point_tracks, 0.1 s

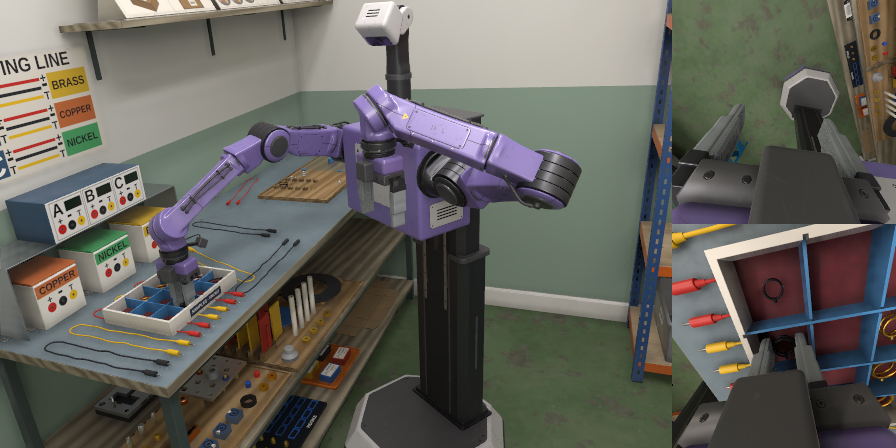R -383 198 1432, 8 93 37, -91 -8 41, 28. L 93 -22 1145, 8 92 37, -52 -28 81, 94. Base. Camera 714, -8 -92 -37
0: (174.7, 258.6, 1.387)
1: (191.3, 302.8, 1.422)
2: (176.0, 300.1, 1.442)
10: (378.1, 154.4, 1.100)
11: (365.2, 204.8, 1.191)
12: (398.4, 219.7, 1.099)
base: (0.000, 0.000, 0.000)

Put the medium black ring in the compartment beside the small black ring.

0: (175.4, 261.7, 1.391)
1: (187.4, 304.9, 1.431)
2: (180.8, 303.7, 1.440)
10: (378.1, 154.3, 1.101)
11: (365.3, 204.8, 1.191)
12: (398.5, 219.6, 1.099)
